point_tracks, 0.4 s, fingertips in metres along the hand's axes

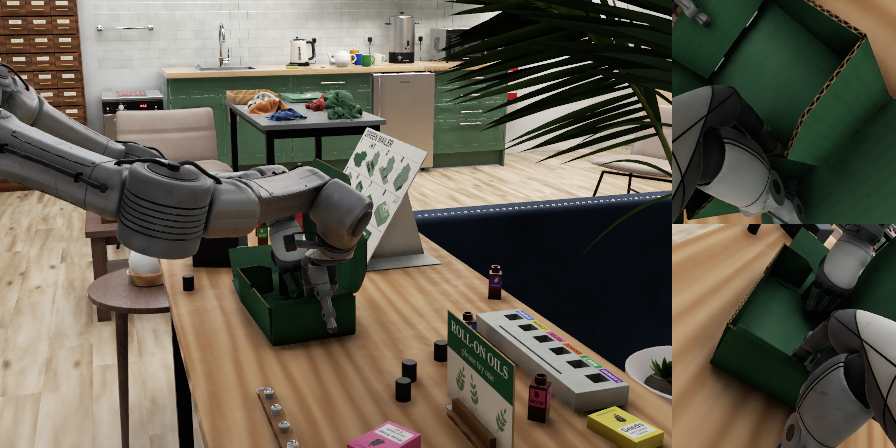R -31 154 1385, 2 97 25, -27 -24 93, 71, tips 9 -10 133, 15 107 135, 7 47 80, -11 43 71. L -88 145 1657, 15 85 50, -31 -44 84, 0, tips 18 -39 122, 21 -53 120, 7 -49 68, -11 -47 60. Base. Camera 571, -1 -97 -26
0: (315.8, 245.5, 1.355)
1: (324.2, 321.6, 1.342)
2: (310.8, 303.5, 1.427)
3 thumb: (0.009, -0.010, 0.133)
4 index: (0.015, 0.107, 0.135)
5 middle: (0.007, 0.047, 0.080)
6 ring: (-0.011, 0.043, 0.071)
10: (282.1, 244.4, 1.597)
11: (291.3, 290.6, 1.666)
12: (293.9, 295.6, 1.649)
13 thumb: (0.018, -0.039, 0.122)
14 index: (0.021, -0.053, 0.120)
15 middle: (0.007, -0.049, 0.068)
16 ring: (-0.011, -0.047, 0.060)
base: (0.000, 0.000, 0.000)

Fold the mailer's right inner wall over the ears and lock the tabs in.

0: (318.6, 247.4, 1.354)
1: (326.7, 321.8, 1.350)
2: (312.5, 306.5, 1.420)
4 index: (0.018, 0.097, 0.137)
10: (282.3, 248.9, 1.602)
11: (291.1, 294.8, 1.671)
12: (293.8, 299.9, 1.654)
13 thumb: (0.021, -0.066, 0.110)
14 index: (0.023, -0.038, 0.111)
15 middle: (0.007, -0.049, 0.067)
